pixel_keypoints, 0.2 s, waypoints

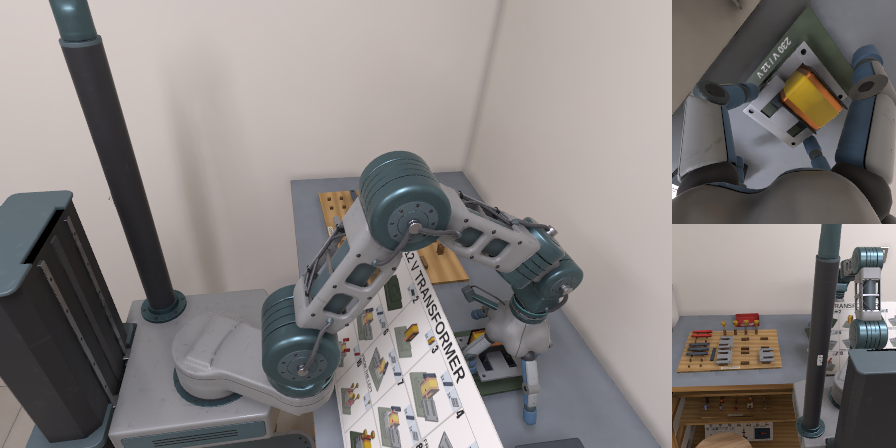R 312 263 834, -4 75 66, 98 -9 16, 92, tips 0 -56 158, 109 0 149, 0 55 158, -109 0 149. Base. Camera 764, 2 -80 -60

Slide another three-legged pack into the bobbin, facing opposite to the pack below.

R679645507636706508682696505t500504500i500500500m500494500r500500500 B500500500
